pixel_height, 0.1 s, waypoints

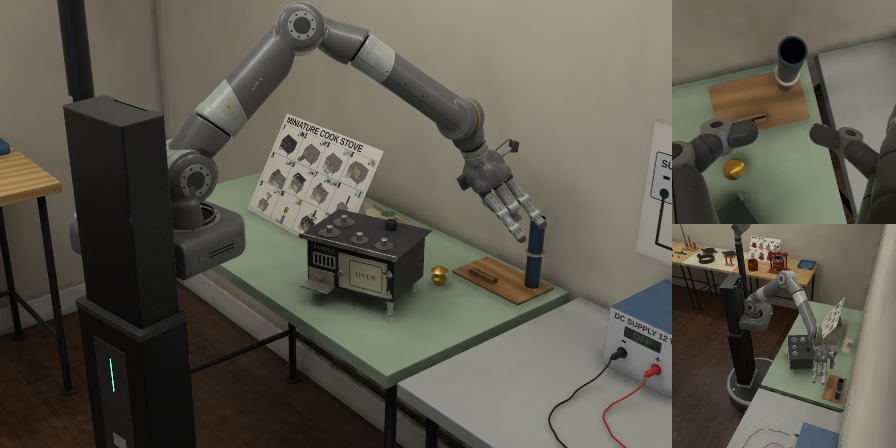R 391 848 1948, 44 89 15, 37 -2 -93, 50, tips 0 -38 160, 30 116 165, 0 36 162, -30 125 157. Base. Camera 1057, 0 41 91, 100 0 0

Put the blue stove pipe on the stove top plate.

R511212210500501499501t500499501i500506495m500500500r500501500 B500500500
